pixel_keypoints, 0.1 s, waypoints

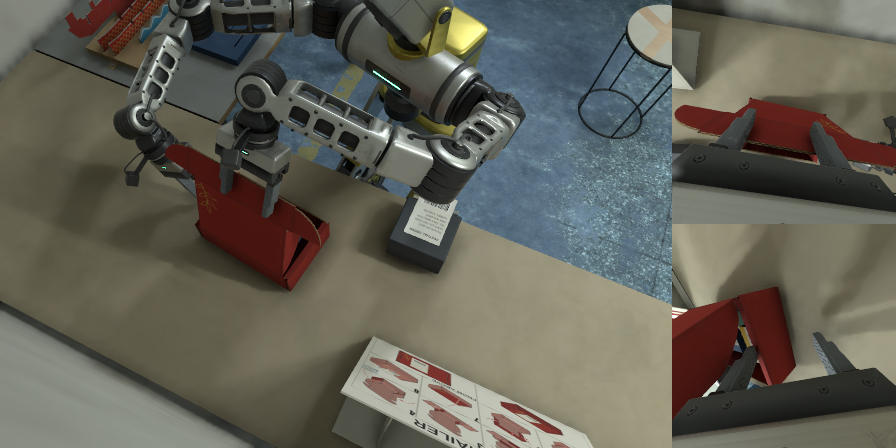R -279 -65 1074, 51 64 58, -67 -12 73, 78. L -151 -45 840, -22 72 66, -85 -48 24, 76. Base. Camera 990, -1 -43 -90

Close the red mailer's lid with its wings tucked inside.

R333398505382460510361454504 L423368517396433522442471522 B500500500
